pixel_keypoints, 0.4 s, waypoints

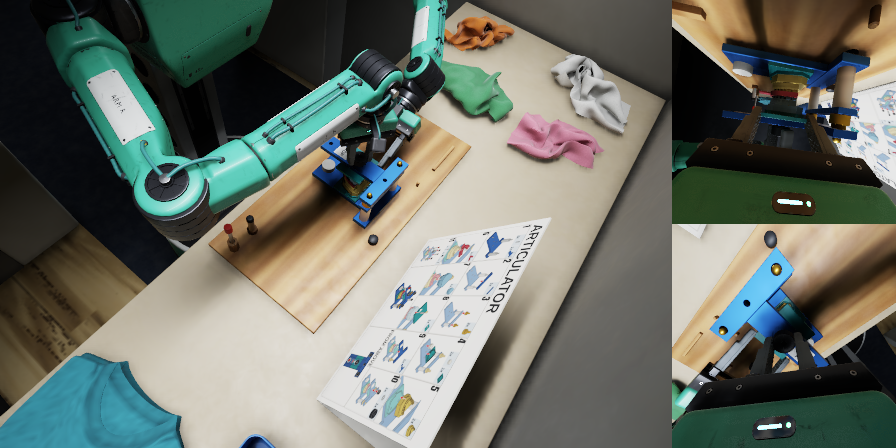R 50 -143 863, -7 49 87, -95 23 -21, 30. L 74 -156 903, -58 81 3, 78 57 -26, 65. Base. Camera 1612, 7 -49 -87

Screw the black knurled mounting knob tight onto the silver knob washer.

R530339500526402492519396509 L563328500545407502519381499 B500500500
